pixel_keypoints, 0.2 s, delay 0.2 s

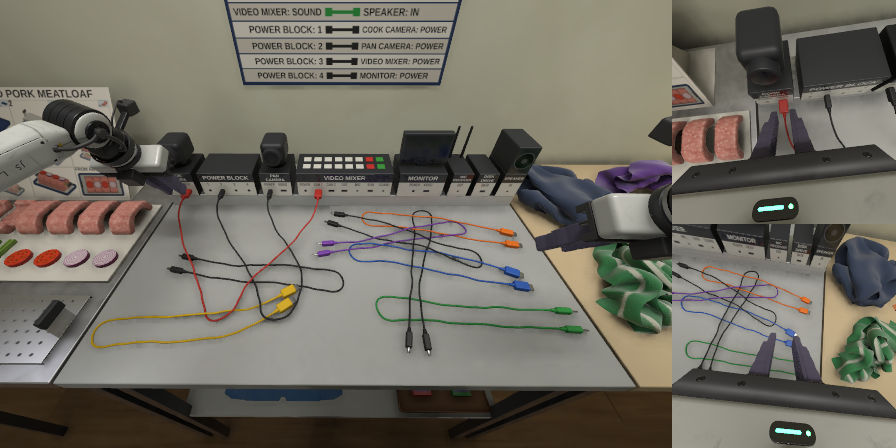R 368 32 444, 1 26 97, 100 2 -2, 30. L -399 -87 660, -2 25 97, 100 -2 2, 22. Base. Head 1 45. Camera 505, 0 -71 -71

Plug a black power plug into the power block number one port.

R793499500 L321428442350460454330468432 B500500500
